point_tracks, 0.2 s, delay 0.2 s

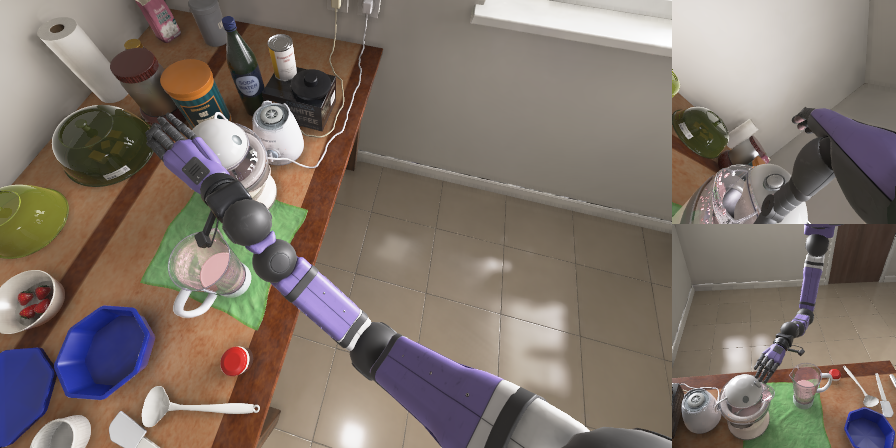R -302 -132 558, -38 -36 85, -61 -59 -52, 93, tips 15 -28 111, 22 123 106, 4 124 110, -12 125 106, -30 118 84. Base. Camera 1534, 0 -39 -92
0: (182.3, 169.9, 0.456)
1: (211.6, 177.5, 0.588)
2: (162.2, 138.0, 0.529)
3: (0.015, -0.028, 0.111)
4: (0.022, 0.123, 0.106)
5: (0.004, 0.124, 0.110)
6: (-0.012, 0.125, 0.106)
7: (-0.030, 0.118, 0.084)
base: (0.000, 0.000, 0.000)

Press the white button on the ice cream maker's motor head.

0: (182.3, 169.9, 0.456)
1: (205.4, 172.5, 0.580)
2: (169.7, 144.0, 0.537)
3: (0.079, 0.076, 0.088)
4: (0.026, 0.138, 0.095)
5: (0.004, 0.146, 0.100)
6: (-0.017, 0.137, 0.097)
7: (-0.037, 0.120, 0.082)
